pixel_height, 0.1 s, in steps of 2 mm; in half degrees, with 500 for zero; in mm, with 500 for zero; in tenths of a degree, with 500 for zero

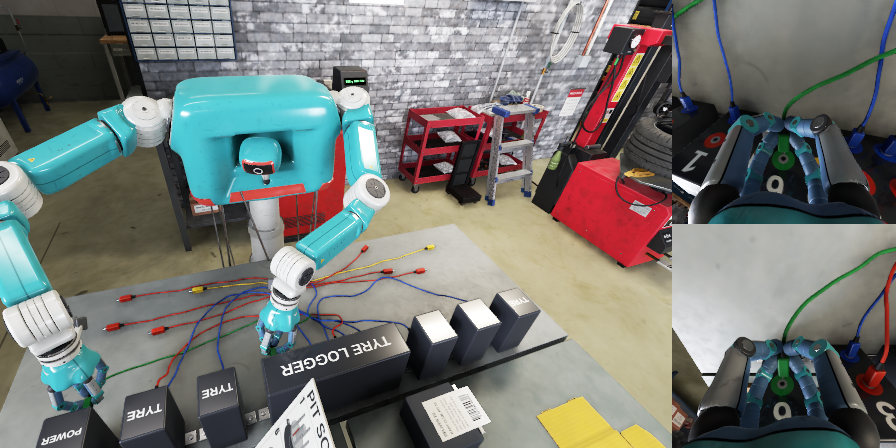R -440 678 319, 4 100 -8, 90 -7 -42, 12, tips 0 -11 121, 9 0 120, 0 15 123, -16 0 123. L -107 678 438, -22 95 -21, 37 28 89, 12, tips 0 10 121, 9 0 120, 0 -15 123, -15 0 123. Base. Camera 1591, 3 60 80, 100 -6 0

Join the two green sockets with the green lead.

R087399458502498501488t500506497i491500495m500484492r516500492 L272349457501500500488t500489493i486500491m500521488r521500488 B500500500
